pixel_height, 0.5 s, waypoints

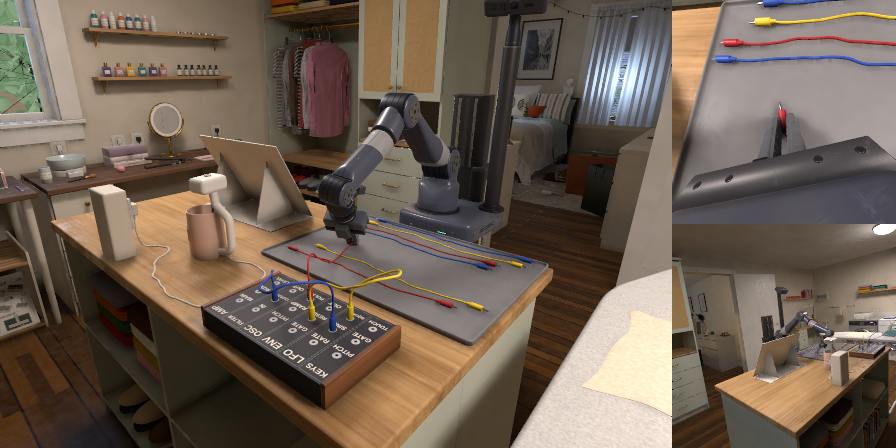R 45 448 1092, 21 81 55, 93 0 -36, 10. Base. Camera 470, 0 34 94, 100 1 0

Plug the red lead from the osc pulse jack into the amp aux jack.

R347226068485502508490 B500500500
